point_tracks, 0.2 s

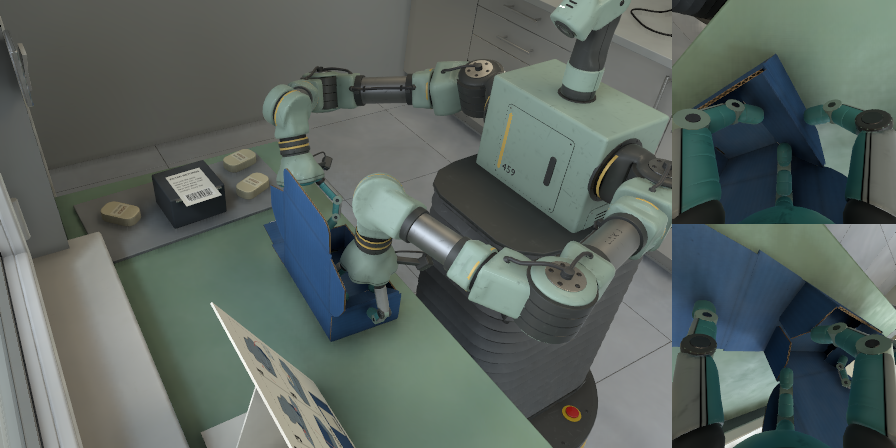R -52 8 1226, 17 97 19, 39 11 -91, 98, tips 0 -88 146, 33 22 141, -35 24 141. L 47 137 1083, -8 72 69, 44 65 -62, 49, tips 0 32 132, 29 -16 133, -28 -16 132. Base. Camera 839, 4 -78 -63
0: (297.6, 167.6, 1.203)
1: (299.0, 223.4, 1.280)
2: (319.6, 230.5, 1.173)
3: (0.000, -0.088, 0.146)
4: (0.033, 0.022, 0.141)
5: (-0.035, 0.024, 0.141)
10: (369.5, 253.9, 1.000)
11: (370.7, 315.0, 1.061)
12: (352.6, 286.7, 1.104)
13: (0.000, 0.032, 0.132)
14: (0.029, -0.016, 0.133)
15: (-0.028, -0.016, 0.132)
base: (0.000, 0.000, 0.000)

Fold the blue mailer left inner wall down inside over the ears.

0: (296.7, 175.0, 1.217)
1: (299.8, 230.4, 1.293)
2: (319.9, 236.4, 1.183)
3: (0.000, -0.094, 0.142)
4: (0.035, 0.020, 0.141)
5: (-0.034, 0.020, 0.141)
10: (368.1, 255.4, 1.001)
11: (369.9, 316.5, 1.062)
12: (351.9, 288.8, 1.105)
13: (0.000, 0.033, 0.132)
14: (0.028, -0.016, 0.133)
15: (-0.028, -0.015, 0.132)
